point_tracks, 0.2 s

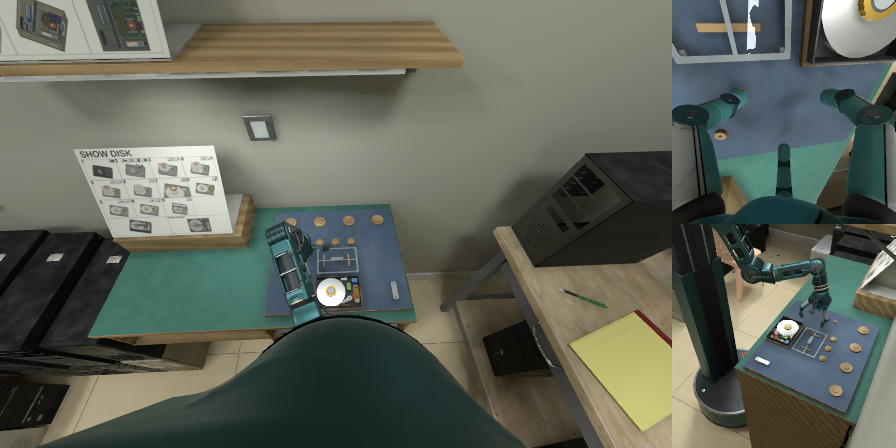R -131 157 831, -9 72 69, -46 58 -67, 95, tips 0 -56 153, 48 28 152, -48 28 152. Base. Head 7 54. Camera 1673, 0 -59 -81
0: (296.4, 245.7, 0.748)
1: (306.1, 257.1, 0.869)
2: (287.2, 280.8, 0.792)
3: (0.000, -0.056, 0.153)
4: (0.048, 0.028, 0.152)
5: (-0.048, 0.028, 0.152)
base: (0.000, 0.000, 0.000)
head: (0.122, 0.943)

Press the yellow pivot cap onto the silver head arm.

0: (296.0, 245.6, 0.749)
1: (305.5, 257.3, 0.870)
2: (286.6, 280.9, 0.793)
4: (0.049, 0.028, 0.152)
5: (-0.049, 0.028, 0.152)
